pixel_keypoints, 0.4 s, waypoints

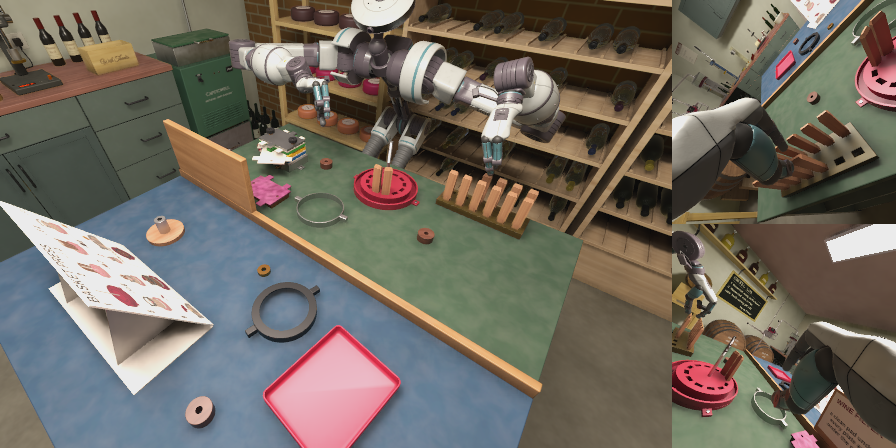R -39 -358 1082, 22 97 -2, 23 -7 -97, 24, tips 21 27 153, 22 89 154, 8 54 93. L 456 -168 940, 19 85 50, 53 -52 68, 8, tips 21 -38 153, 23 -78 155, 9 -54 93. Base. Camera 660, 1 -74 -67

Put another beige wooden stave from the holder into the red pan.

R480288499486342495489337504t500500500i500500500m500500500 L653362515651419511650424517t500499500i500500500m500500500 B500500500
